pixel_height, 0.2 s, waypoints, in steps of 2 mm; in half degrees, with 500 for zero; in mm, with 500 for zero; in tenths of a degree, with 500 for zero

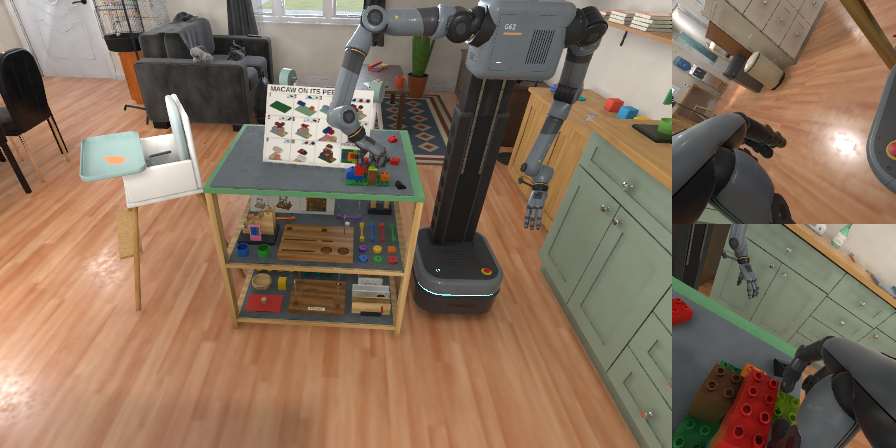R 147 645 1238, 3 100 6, 98 -1 -19, 14, tips 18 25 107, 26 67 108, 6 44 66, -13 42 57. L 904 985 1412, 14 97 -20, 53 9 84, 96, tips 17 13 122, 29 -106 123, 6 -107 125, -18 -107 121. Base. Camera 1520, 1 59 81, 100 -2 0

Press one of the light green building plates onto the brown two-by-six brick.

R372168437500500500501t500499500i500501500m500500500r500500500 L530220268i500500500m500500500 B500500500
